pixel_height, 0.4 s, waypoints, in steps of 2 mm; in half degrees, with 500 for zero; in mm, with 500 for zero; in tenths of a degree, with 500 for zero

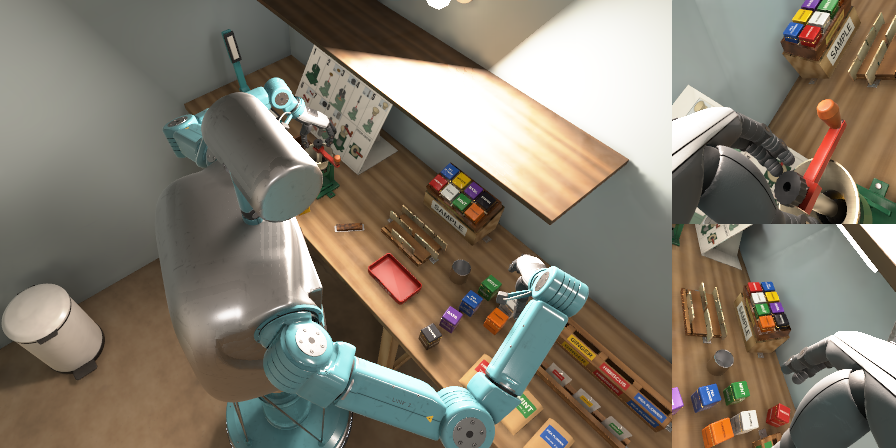R 385 934 501, 1 100 0, 19 -1 98, 96, tips 15 -11 123, 24 104 125, 6 105 126. L -66 1069 1097, -2 100 -1, -98 -2 -21, 52, tips 15 -14 125, 24 -81 126, 6 -80 125. Base. Camera 2069, -1 81 59, 100 1 0

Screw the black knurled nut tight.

R516290567t501500501i500501500m500500500 L317142500501396500506t499503500i500497500m500497500 B500500500
